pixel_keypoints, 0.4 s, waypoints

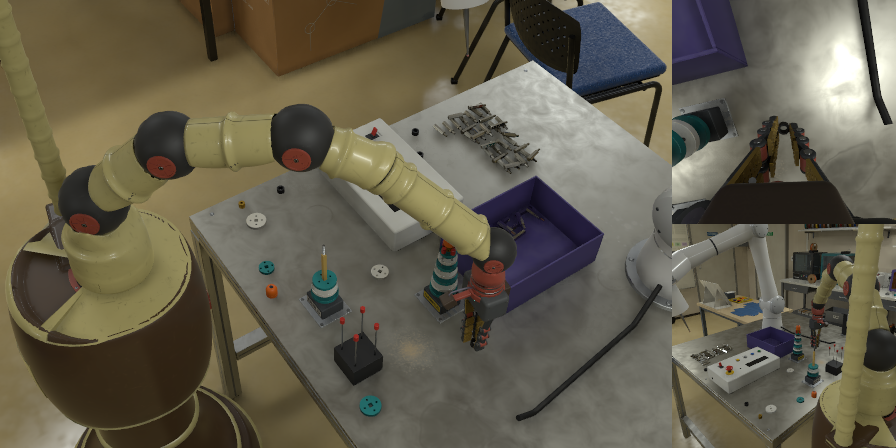R 286 232 1722, 1 67 75, 39 68 -62, 17. Base. Camera 1498, -1 -67 -74

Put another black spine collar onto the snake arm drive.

R585538475578587476584604478 B500500500
